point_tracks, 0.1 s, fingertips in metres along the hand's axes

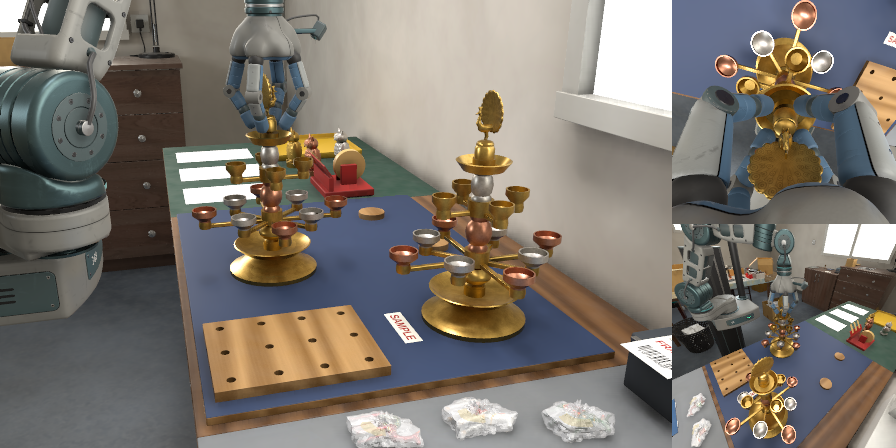R -109 -170 1049, 0 94 33, -24 32 -92, 38, tips 0 -28 157, 28 0 157, 0 29 158, -28 0 157. Base. Camera 460, 0 -94 -33
0: (264.5, 40.5, 1.010)
1: (273.1, 114.6, 1.076)
2: (261.2, 120.7, 1.023)
3 thumb: (0.000, -0.028, 0.157)
4 index: (0.028, 0.000, 0.157)
5 middle: (0.000, 0.029, 0.158)
6 ring: (-0.028, 0.000, 0.157)
base: (0.000, 0.000, 0.000)

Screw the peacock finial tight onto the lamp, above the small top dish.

0: (264.5, 40.6, 1.010)
1: (270.3, 114.7, 1.076)
2: (264.1, 120.8, 1.023)
3 thumb: (0.000, -0.027, 0.157)
5 middle: (0.000, 0.028, 0.157)
6 ring: (-0.027, 0.000, 0.157)
